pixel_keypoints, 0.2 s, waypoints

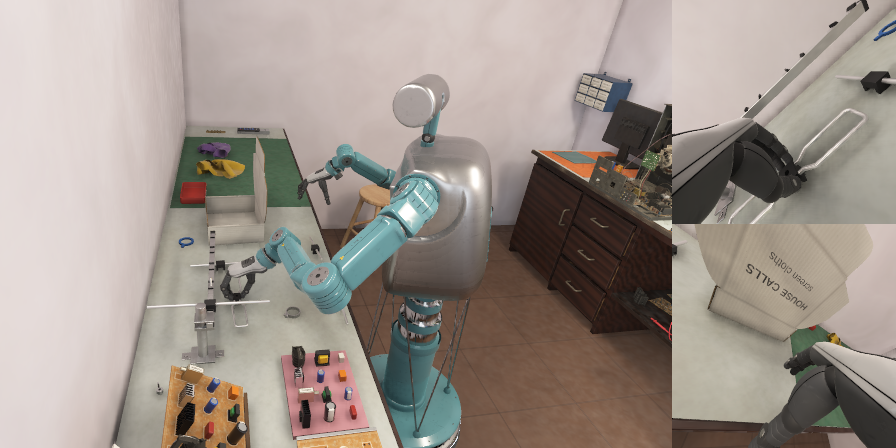R -86 -98 1834, -9 88 47, -96 -21 20, 96, tips 15 -12 123, 21 106 124, 4 106 125. L -292 206 1370, -24 87 42, 93 9 35, 19, tips 15 -30 124, 20 -64 125, 4 -64 125. Base. Camera 886, 9 -88 -47

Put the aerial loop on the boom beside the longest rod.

R480419500491466500464457500 L409536491407589489398588493t502479493i500512496m500508497 B500500500
